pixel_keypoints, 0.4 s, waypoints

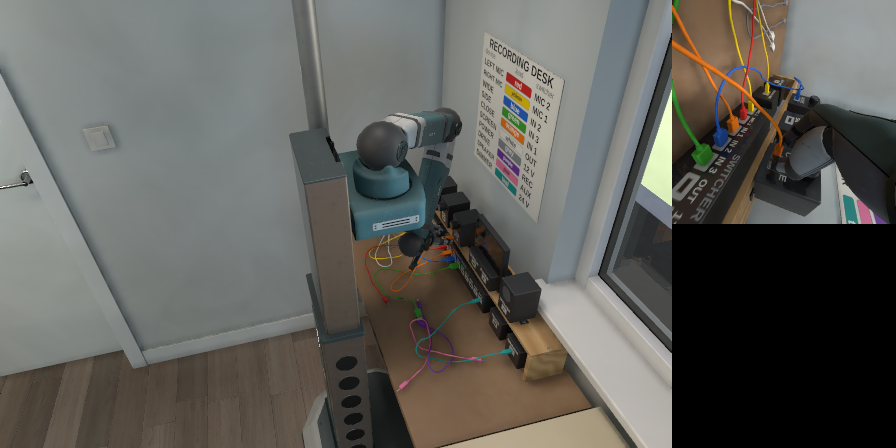R 374 45 1674, 87 22 44, -21 -64 74, 6, tips 16 32 124, 17 61 126, 7 45 62. Base. Camera 1219, -9 -79 -60

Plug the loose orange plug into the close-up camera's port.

R584506501613520503612516498t502519494i502480492m500500500 B500500500
